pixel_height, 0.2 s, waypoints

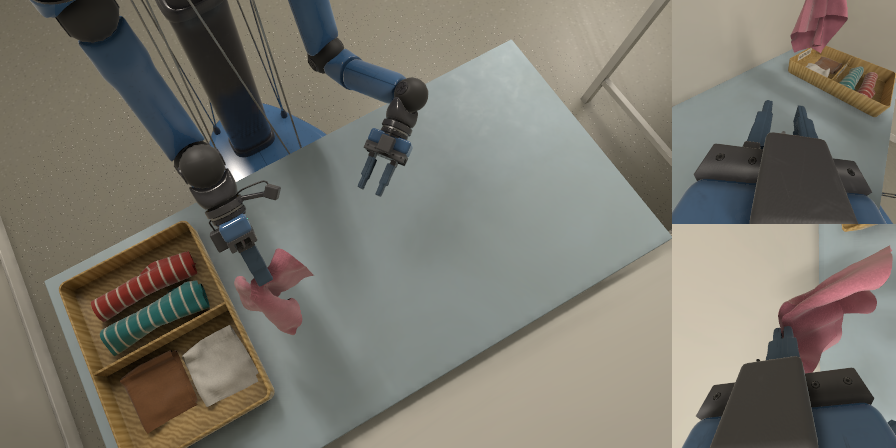R -172 910 201, 41 53 -75, -26 85 46, 2. L 33 1074 439, -41 31 -86, -89 7 45, 33. Base. Camera 1318, -4 95 31, 100 4 0

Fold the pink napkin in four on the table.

R273266404500500500498 L365191247492499509495 B500500500
